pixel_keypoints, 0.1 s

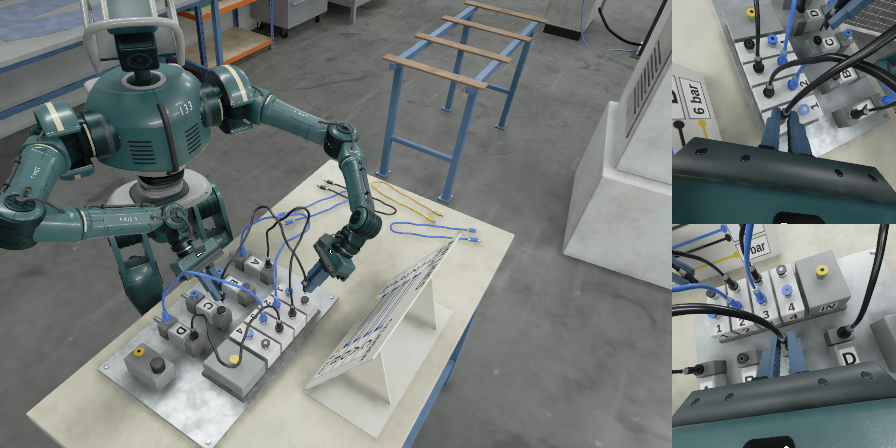R -275 163 1175, 48 84 25, -58 52 -63, 12. L -66 147 1208, -64 72 27, -42 -63 65, 11. Base. Camera 1038, 6 -75 -66

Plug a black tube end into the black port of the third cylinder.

R354540503385599499379607506 L504538502470586499473595505 B500500500
